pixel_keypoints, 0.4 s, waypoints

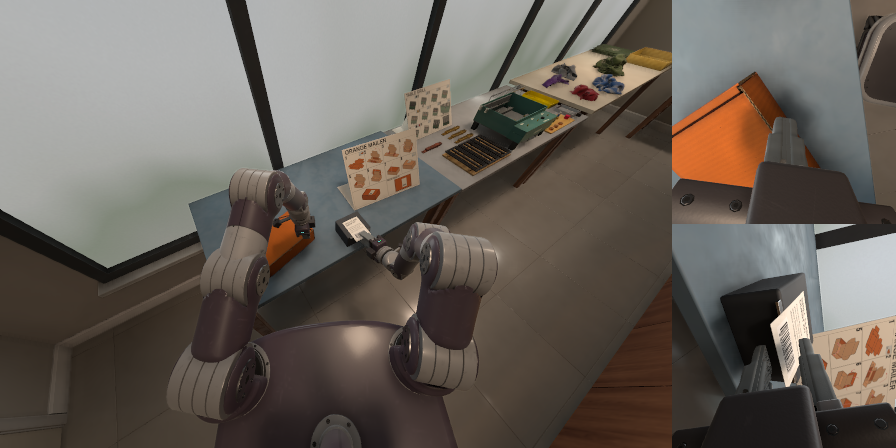R 118 57 947, -49 -43 76, -17 -81 -57, 30. L -120 46 904, 3 53 85, 8 84 -53, 0. Base. Camera 870, 0 -60 -80

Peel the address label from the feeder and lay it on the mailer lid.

R545541499527521491527516509 L465491499469519499469512499 B500500500
